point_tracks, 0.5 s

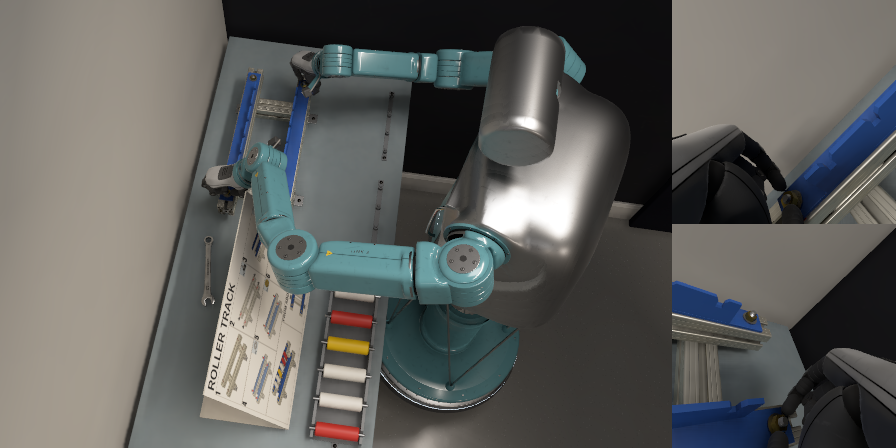R -78 -353 1820, -4 42 91, -59 -74 32, 10, tips 16 28 107, 18 63 108, 6 45 63. L -256 -68 1676, -5 46 89, 99 15 -2, 9, tips 18 -29 107, 18 -63 108, 6 -44 64. Base. Camera 2365, 4 -42 -91
0: (304.0, 53.4, 1.711)
1: (307.4, 87.6, 1.815)
2: (300.6, 79.4, 1.825)
3: (0.016, 0.028, 0.107)
4: (0.018, 0.063, 0.108)
5: (0.006, 0.045, 0.063)
10: (220.5, 166.5, 1.570)
11: (231.3, 194.8, 1.676)
12: (219.0, 192.9, 1.677)
13: (0.018, -0.029, 0.107)
14: (0.018, -0.063, 0.108)
15: (0.006, -0.044, 0.064)
base: (0.000, 0.000, 0.000)

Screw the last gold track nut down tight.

0: (302.6, 53.3, 1.711)
1: (308.2, 82.9, 1.821)
2: (297.3, 84.0, 1.818)
3: (0.017, 0.030, 0.107)
4: (0.017, 0.063, 0.108)
5: (0.006, 0.043, 0.072)
10: (220.8, 168.5, 1.569)
11: (232.0, 191.8, 1.680)
12: (220.1, 195.4, 1.675)
13: (0.017, -0.030, 0.107)
14: (0.018, -0.064, 0.108)
15: (0.006, -0.043, 0.073)
